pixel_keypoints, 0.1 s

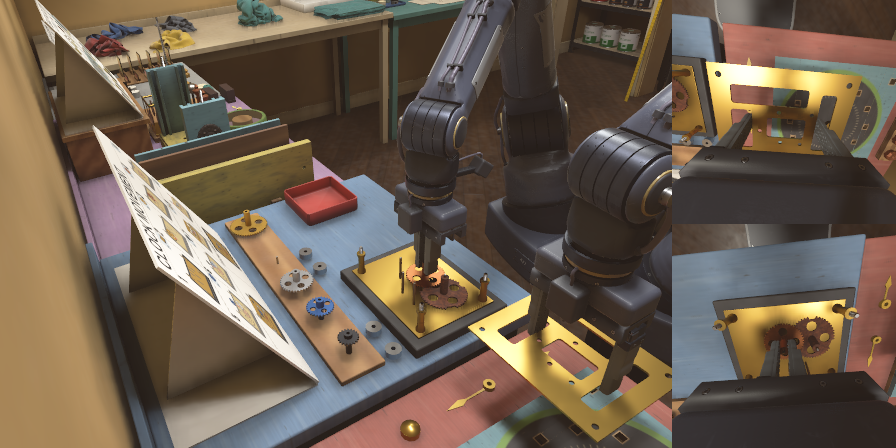R 140 60 797, 6 83 55, 49 46 -74, 11. L 264 143 574, 5 83 55, 50 46 -74, 88. Base. Camera 553, -5 -83 -55

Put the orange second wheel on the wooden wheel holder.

R592451495585546490593557501 L757561499772732506699648493 B500500500
